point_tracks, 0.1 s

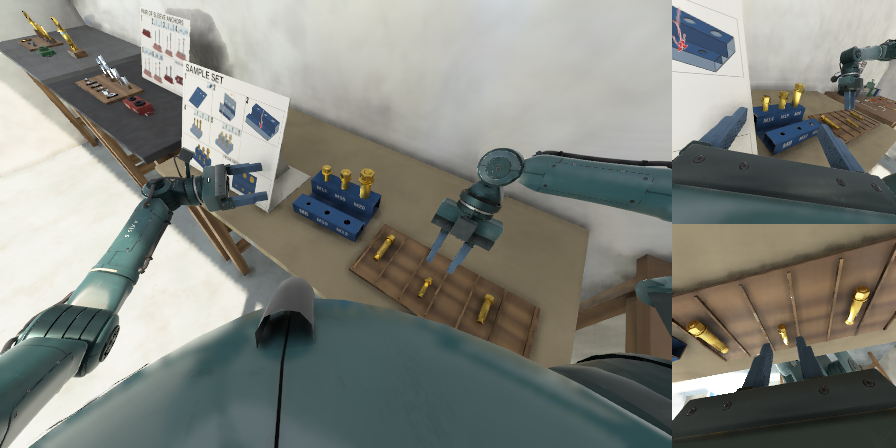R 222 78 509, -27 84 47, 80 47 -37, 33. L -185 -104 585, 95 -20 23, 30 75 -59, 98. Base. Head -9 52. Camera 523, 0 -62 -78
0: (471.8, 211.1, 0.452)
1: (428.9, 253.7, 0.519)
2: (453.3, 267.2, 0.499)
10: (205.0, 188.1, 0.558)
11: (261.4, 196.8, 0.550)
12: (256.0, 165.2, 0.620)
base: (0.000, 0.000, 0.000)
head: (-0.149, 0.900)

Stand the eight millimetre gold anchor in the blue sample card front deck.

0: (467.6, 216.4, 0.458)
1: (427.2, 258.8, 0.523)
2: (448.5, 270.5, 0.506)
head: (-0.146, 0.898)
